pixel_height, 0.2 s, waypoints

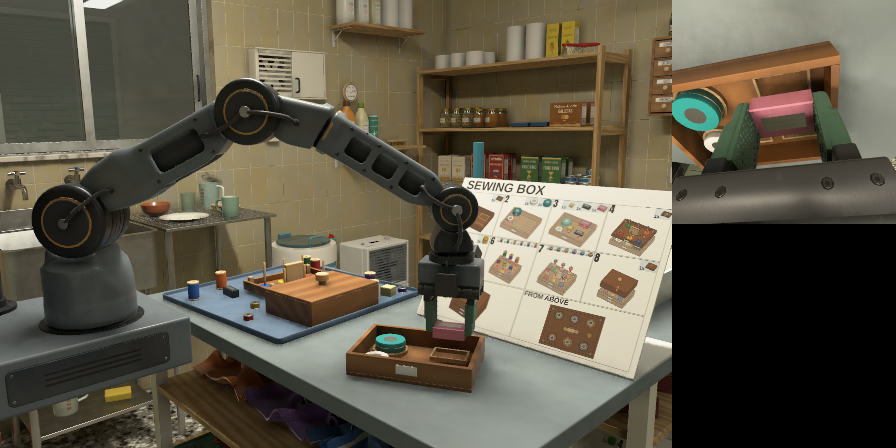R 176 317 888, 0 100 0, 93 0 -37, 49. Base. Camera 381, 0 17 99, 100 2 0

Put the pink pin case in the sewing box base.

R450325059500500500497 B500500500
